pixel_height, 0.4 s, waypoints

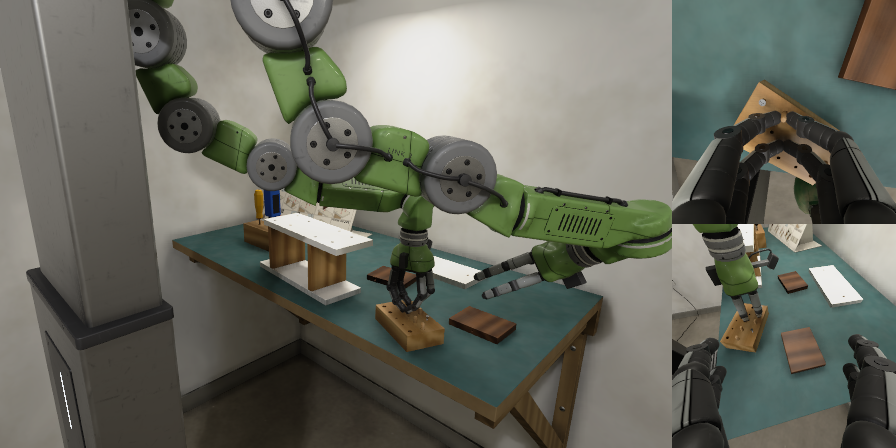R 346 334 781, -41 60 68, 85 0 52, 126, tips 18 -79 144, 18 79 144, -18 79 144, -18 -79 144. L 169 450 891, 0 100 0, 80 0 -60, 3, tips 18 9 147, 18 -10 147, -18 -6 146, -18 6 146. Base. Camera 503, 0 28 96, 100 0 0

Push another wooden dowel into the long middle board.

R510276170500500500500t500500500i500500500m500499501r500500500 L409302057500500500497t500492496i500511495m500508496r500492496
